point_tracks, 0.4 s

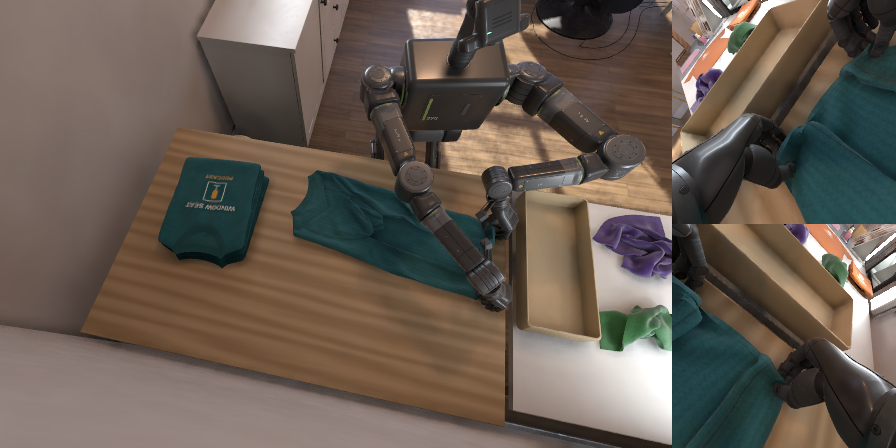R 449 212 1052, -14 37 92, 98 21 6, 4, tips 16 35 125, 21 56 126, 4 51 126, -13 51 122, -28 55 109. L 507 19 1133, -10 33 94, -81 -58 12, 24, tips 15 -30 125, 21 -80 126, 4 -59 126, -12 -55 122, -28 -60 109. Base. Camera 1070, -1 -40 -92
0: (505.2, 284.2, 0.942)
1: (478.3, 291.7, 1.051)
2: (485.6, 293.2, 1.053)
3: (0.016, 0.035, 0.125)
4: (0.021, 0.056, 0.126)
5: (0.004, 0.051, 0.126)
6: (-0.013, 0.051, 0.122)
7: (-0.028, 0.055, 0.109)
10: (510.0, 215.9, 1.021)
11: (483.1, 224.8, 1.136)
12: (494.7, 232.6, 1.131)
13: (0.015, -0.030, 0.125)
14: (0.021, -0.080, 0.126)
15: (0.004, -0.059, 0.126)
16: (-0.012, -0.055, 0.122)
17: (-0.028, -0.060, 0.109)
base: (0.000, 0.000, 0.000)

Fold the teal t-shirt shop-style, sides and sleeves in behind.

0: (504.4, 284.4, 0.943)
1: (478.0, 292.0, 1.052)
2: (484.2, 293.3, 1.054)
3: (0.015, 0.047, 0.123)
4: (0.021, 0.045, 0.124)
5: (0.004, 0.045, 0.124)
6: (-0.013, 0.047, 0.122)
7: (-0.027, 0.049, 0.109)
10: (507.9, 215.3, 1.026)
11: (483.4, 225.4, 1.140)
12: (489.7, 229.7, 1.138)
13: (0.015, -0.039, 0.124)
14: (0.021, -0.082, 0.125)
15: (0.004, -0.050, 0.125)
16: (-0.012, -0.047, 0.122)
17: (-0.028, -0.052, 0.109)
